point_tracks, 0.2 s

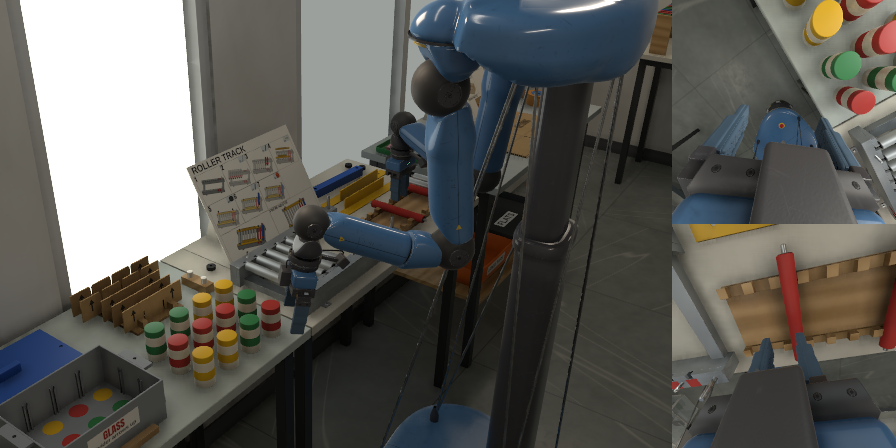R 191 -90 2281, -2 89 46, 58 -36 73, 33. L -90 195 1624, -18 88 43, -19 -46 87, 94. Base. Camera 1081, 2 -88 -47
0: (400.5, 156.4, 2.226)
1: (393.5, 196.1, 2.262)
2: (402.6, 190.2, 2.301)
10: (302.1, 265.6, 1.572)
11: (289.5, 298.8, 1.673)
12: (296.9, 328.8, 1.575)
base: (0.000, 0.000, 0.000)

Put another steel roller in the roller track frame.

0: (411.4, 150.5, 2.270)
1: (404.5, 189.5, 2.307)
2: (413.3, 183.7, 2.345)
10: (302.1, 265.5, 1.572)
11: (289.5, 298.8, 1.673)
12: (296.9, 328.7, 1.575)
